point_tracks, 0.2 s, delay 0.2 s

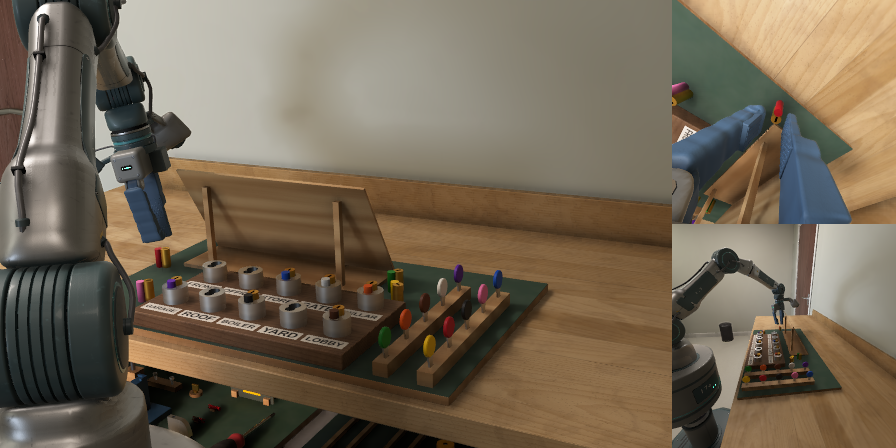R -290 12 1435, 22 94 28, 10 -30 95, 25. Camera 498, -5 -95 -30
0: (138.3, 160.7, 1.401)
1: (154.8, 234.7, 1.414)
2: (162.7, 226.2, 1.456)

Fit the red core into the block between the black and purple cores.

0: (140.2, 174.5, 1.406)
1: (156.6, 248.0, 1.419)
2: (164.3, 239.2, 1.461)
